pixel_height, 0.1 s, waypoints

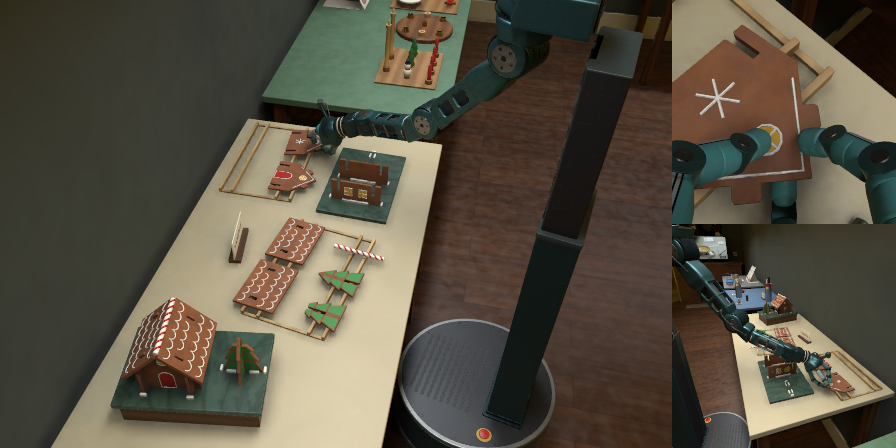R -49 1249 1757, -32 75 58, 95 29 14, 24, tips 0 -19 153, 17 10 153, -19 11 154. Base. Camera 1284, 0 68 74, 100 0 0

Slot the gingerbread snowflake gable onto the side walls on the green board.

R320139040503500498482t500504497i494497495m508496495 B500500500
